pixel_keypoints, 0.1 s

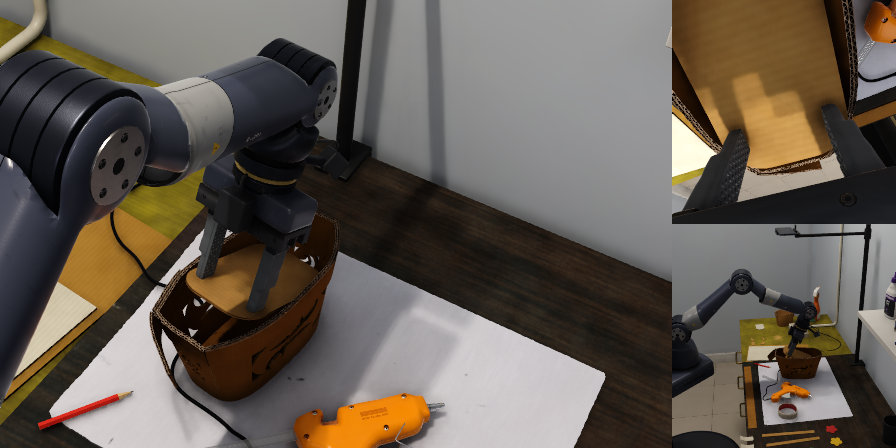R -106 60 1118, -29 85 43, 78 47 -40, 58. Camera 995, 6 -69 -72

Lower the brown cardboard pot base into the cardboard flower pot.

R411460492366572508422630508
